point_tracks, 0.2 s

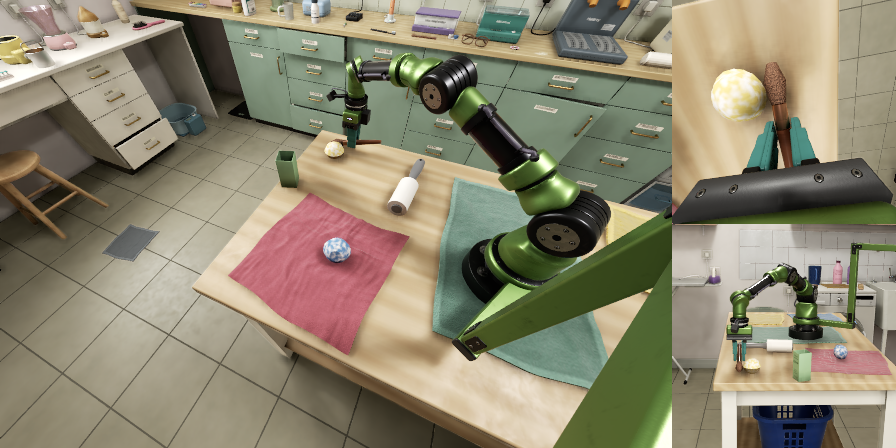R 59 -284 837, 0 60 80, 39 -74 56, 21. Camera 539, 0 -60 -80
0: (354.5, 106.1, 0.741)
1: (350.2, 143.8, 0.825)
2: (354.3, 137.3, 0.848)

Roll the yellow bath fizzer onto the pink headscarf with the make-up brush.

0: (350.9, 108.6, 0.731)
1: (348.4, 144.8, 0.821)
2: (349.7, 141.4, 0.833)
